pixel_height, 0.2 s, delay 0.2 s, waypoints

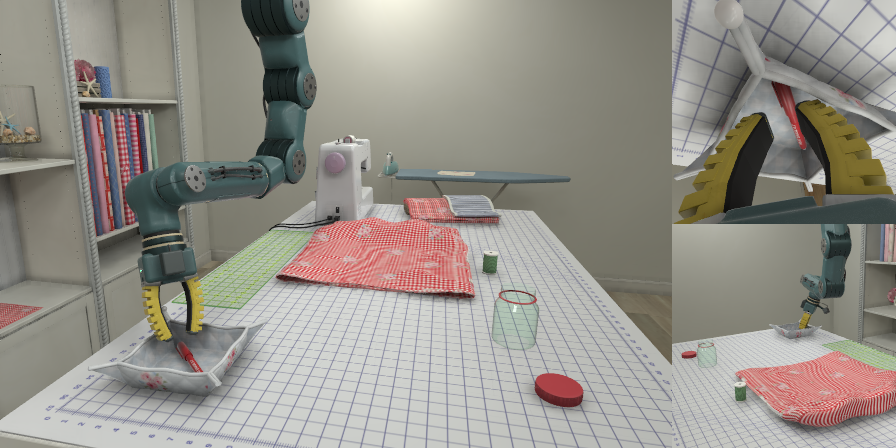R -249 350 676, 21 93 -31, 83 0 56, 25. Base. Camera 392, 0 24 97, 100 0 0

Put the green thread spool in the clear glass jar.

R191307082499478504499
